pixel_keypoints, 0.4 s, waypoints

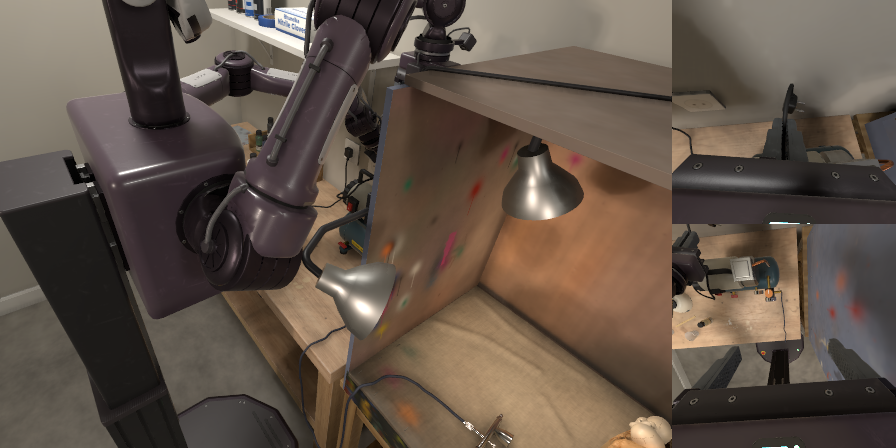R 164 -204 757, -7 80 60, 61 51 -61, 110. L 177 -177 1138, 54 43 72, 46 56 -68, 5. Camera 850, 7 -80 -60

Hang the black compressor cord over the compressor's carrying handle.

R593252500558331500605364500 L539376500563418491552405509
